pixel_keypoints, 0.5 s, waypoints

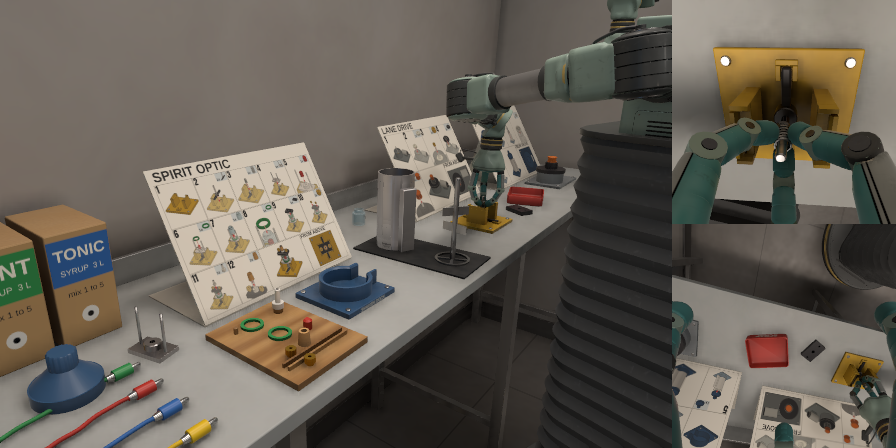R 794 -390 1426, 0 95 31, -82 18 -54, 142, tips 0 -82 147, 71 41 147, -71 41 147. L 423 -66 1423, -5 96 28, 18 -27 95, 10, tips 0 12 146, 12 -6 146, -11 -7 146. Base. Camera 458, -1 -95 -32

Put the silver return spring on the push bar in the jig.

R780231500 L651408502645468499646470505t500493496i489506493m511504494 B500500500
